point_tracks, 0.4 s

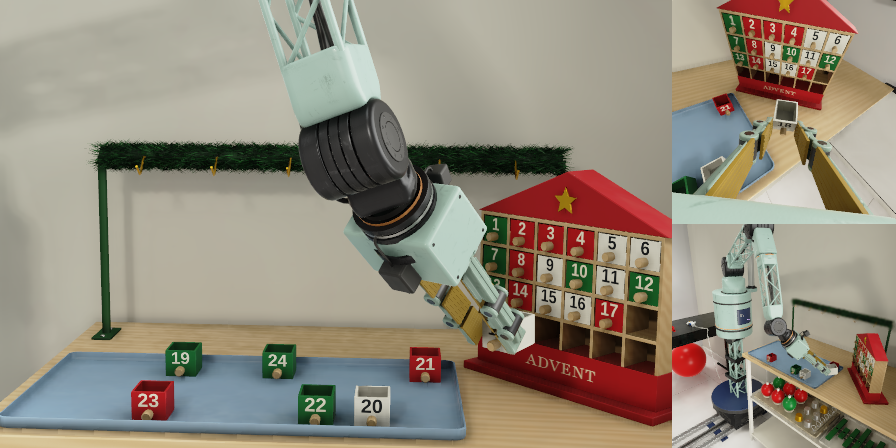R 185 125 1260, 50 59 64, 73 12 -68, 43. Base. Camera 448, 1 -99 -15
0: (446.2, 271.2, 1.184)
1: (467.5, 322.0, 1.281)
2: (510.6, 331.9, 1.239)
base: (0.000, 0.000, 0.000)

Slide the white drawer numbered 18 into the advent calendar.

0: (523.0, 271.6, 1.199)
1: (552.4, 322.1, 1.289)
2: (588.1, 330.6, 1.248)
